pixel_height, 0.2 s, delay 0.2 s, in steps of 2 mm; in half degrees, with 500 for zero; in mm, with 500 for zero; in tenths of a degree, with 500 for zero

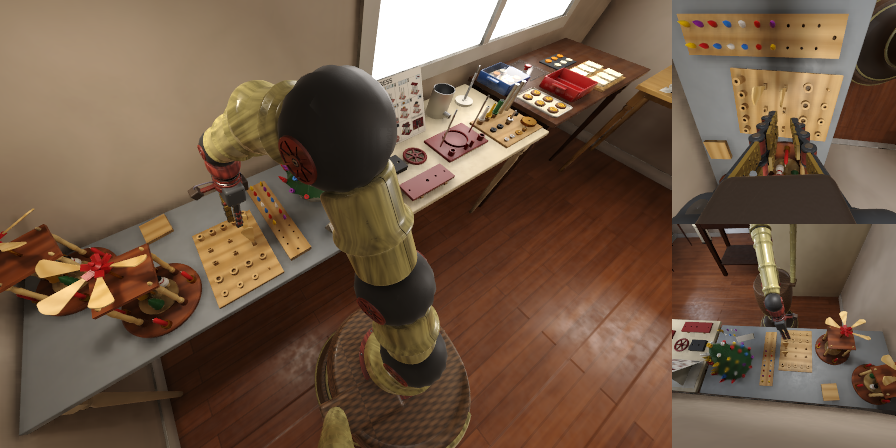R -309 638 431, -19 98 -2, 62 10 -78, 20. Base. Camera 1590, 0 84 54, 100 0 0

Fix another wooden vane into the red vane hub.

R242222452502512479500 B500500500
